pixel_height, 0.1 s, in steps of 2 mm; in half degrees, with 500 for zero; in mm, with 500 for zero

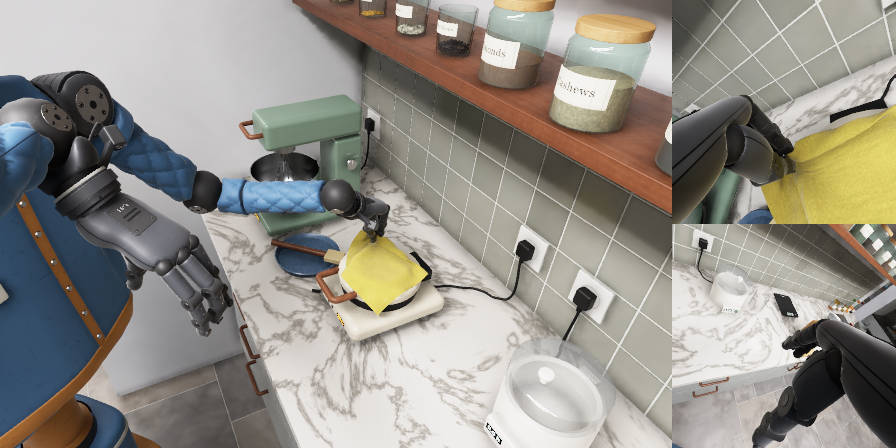R -189 401 405, 0 100 0, 94 0 -34, 96, tips 17 -13 122, 29 106 124, 6 107 125, -18 107 121. L 101 721 929, 9 99 13, -63 16 -76, 0, tips 15 -38 124, 24 -50 125, 6 -50 124, -13 -48 121. Camera 1760, 0 59 80, 100 0 0

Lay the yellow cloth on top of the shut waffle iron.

R174292679500500500500 L375234520500500500507t502508500i501485501m500483501r498478502
